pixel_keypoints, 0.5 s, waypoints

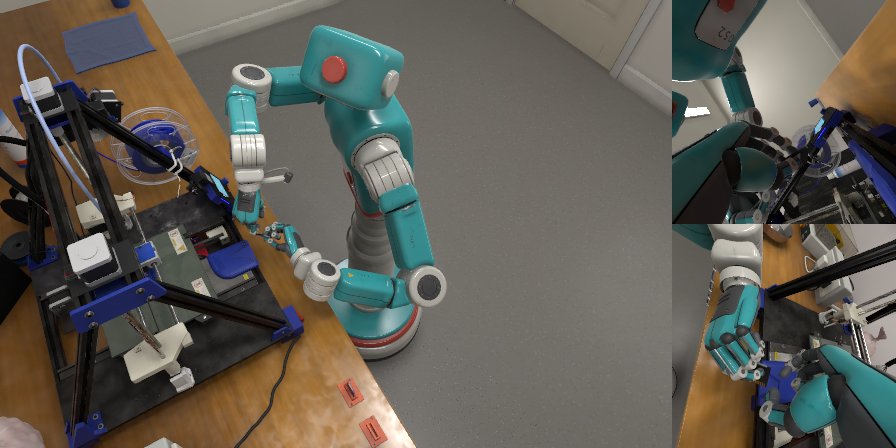R -154 -3 950, 9 38 92, -24 91 -35, 7, tips 12 18 72, 12 41 72, 4 29 46, -7 27 40, -13 24 38. L -140 27 974, -93 -7 35, -20 92 -35, 0, tips 11 -28 81, 15 -36 80, 1 -34 80, -7 -26 44, -14 -26 40. Camera 921, -1 -57 -82

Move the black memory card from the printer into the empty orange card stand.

R403410498421448497418461500t499502500i499501500m500500502r500500502l499501501 L505532474450563464448548463t499489497i499506497m502506496r500500501l500500500
